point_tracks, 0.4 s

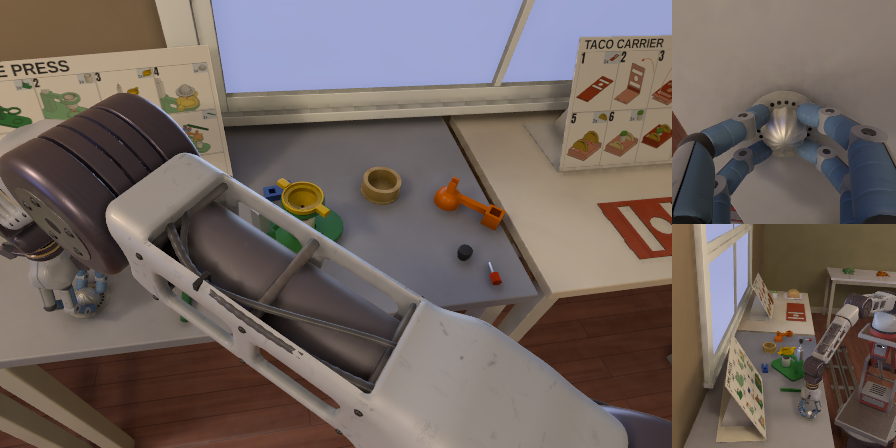R -465 133 763, -6 65 76, 10 -75 65, 22, tips 18 -19 147, 18 19 147, -18 20 147, -18 -19 147. Base. Camera 1565, 6 -64 -76
0: (54.4, 257.0, 0.671)
1: (78.2, 304.7, 0.749)
2: (89.3, 285.1, 0.776)
3: (0.018, -0.019, 0.147)
4: (0.018, 0.019, 0.147)
5: (-0.018, 0.020, 0.147)
6: (-0.018, -0.019, 0.147)
base: (0.000, 0.000, 0.000)

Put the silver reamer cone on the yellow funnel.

0: (56.6, 246.3, 0.665)
1: (82.9, 291.3, 0.748)
2: (89.2, 280.4, 0.764)
3: (0.018, -0.008, 0.143)
4: (0.018, 0.003, 0.141)
5: (-0.018, 0.004, 0.141)
6: (-0.018, -0.003, 0.141)
